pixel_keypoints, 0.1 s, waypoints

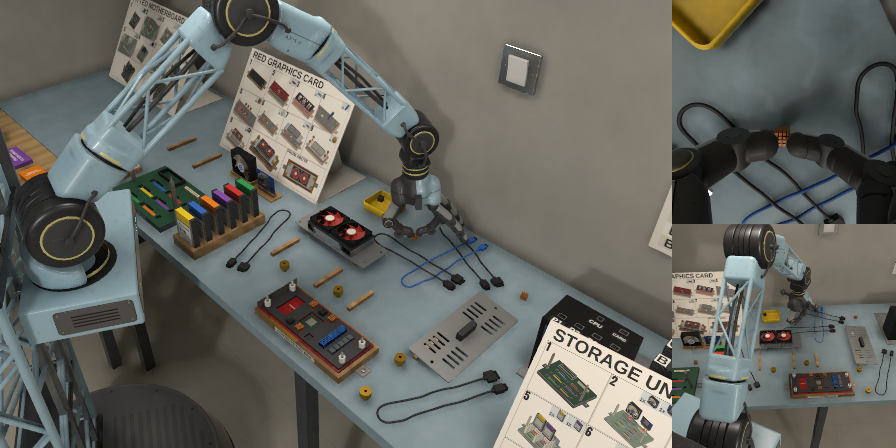R 191 25 1551, 7 79 61, 100 -7 -3, 6, tips 0 -17 158, 30 112 167, 0 12 160, -30 112 167. Base. Camera 983, 0 -79 -61

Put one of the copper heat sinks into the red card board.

R558464439554528441561524446t500502499i500495503m500496498r500494504 B500500500
